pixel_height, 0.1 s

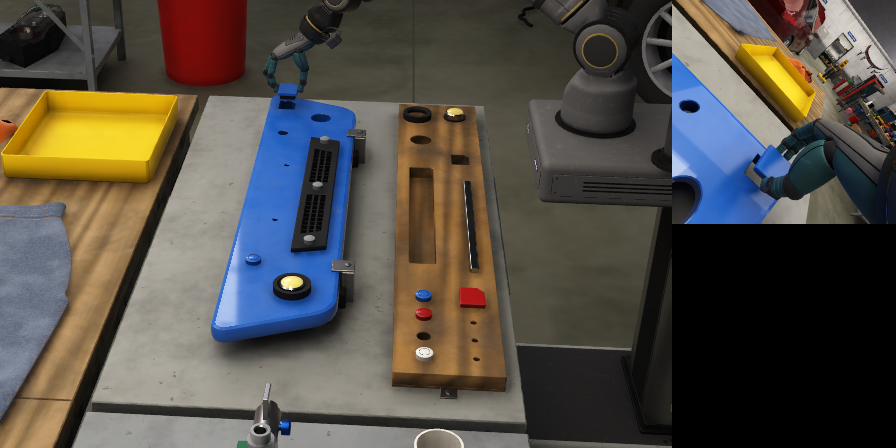R -84 898 2089, 0 100 0, -100 0 6, 35, tips 14 14 105, 18 61 106, 3 62 105. Base. Camera 969, 1 50 86, 100 -2 0

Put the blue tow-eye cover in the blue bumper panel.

R286095051500500500486t501509499i500493499m500499500 B500500500
